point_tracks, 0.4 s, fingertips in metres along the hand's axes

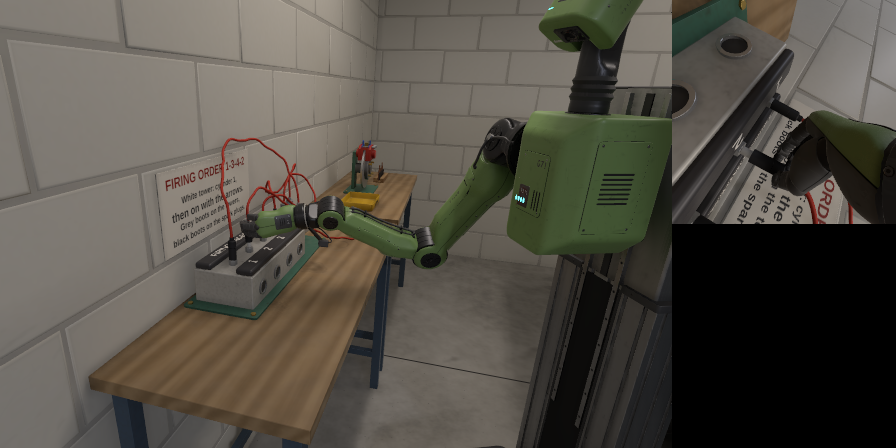R -225 4 1061, -75 -6 66, -65 26 -72, 9, tips 16 33 125, 24 60 127, 5 54 125, -10 43 56. Base. Camera 516, 3 -95 -32
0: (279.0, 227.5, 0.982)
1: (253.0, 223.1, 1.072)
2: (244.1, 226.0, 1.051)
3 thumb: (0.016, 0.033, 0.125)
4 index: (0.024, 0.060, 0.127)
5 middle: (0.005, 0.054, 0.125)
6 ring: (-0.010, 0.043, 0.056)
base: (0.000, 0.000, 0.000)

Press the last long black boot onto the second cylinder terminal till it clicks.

0: (280.0, 233.3, 0.991)
1: (252.5, 229.0, 1.077)
2: (246.5, 231.1, 1.062)
3 thumb: (0.018, 0.064, 0.112)
4 index: (0.020, 0.040, 0.119)
5 middle: (0.005, 0.041, 0.118)
6 ring: (-0.010, 0.042, 0.056)
